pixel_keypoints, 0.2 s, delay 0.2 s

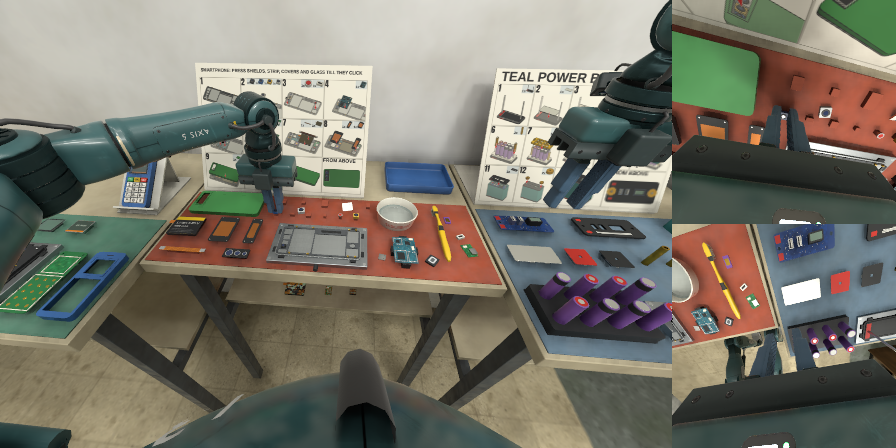R 339 -38 369, -1 74 68, 100 6 -6, 24. L -140 -40 578, 0 73 68, 100 6 -6, 10. Base. Camera 386, 0 -73 -68

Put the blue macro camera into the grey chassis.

L428392437444468446434467446 B500500500
